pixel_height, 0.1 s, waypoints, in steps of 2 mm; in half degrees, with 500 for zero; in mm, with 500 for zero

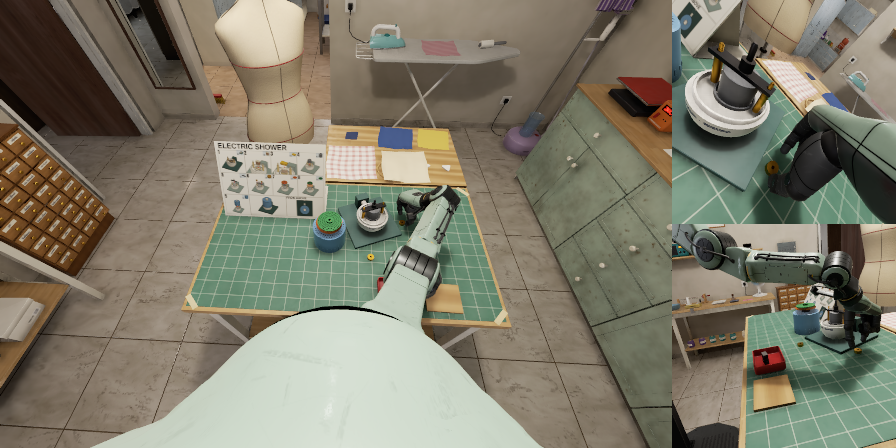R 271 840 635, 0 100 -1, -32 0 95, 24, tips 20 25 149, 20 83 150, 8 52 90, -13 48 80. Camera 1750, 0 81 58, 100 0 0

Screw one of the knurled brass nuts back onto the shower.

R402219443500500500492t500505499i500497499m500500499r500501500
